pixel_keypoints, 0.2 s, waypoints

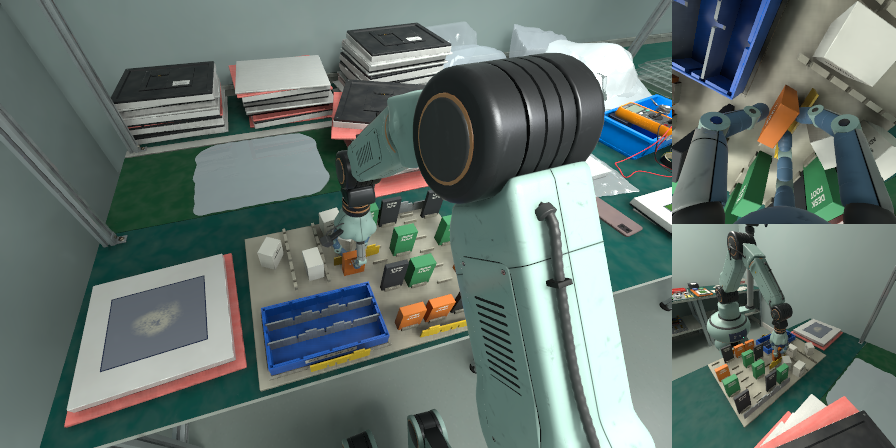R 43 76 749, 0 73 69, -27 -66 70, 31, tips 0 -28 147, 18 12 145, -18 12 145. Base. Camera 1437, 0 -66 -75

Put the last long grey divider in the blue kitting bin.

R518491500520558496512531504t500499499i506503501m494502501 B500500500
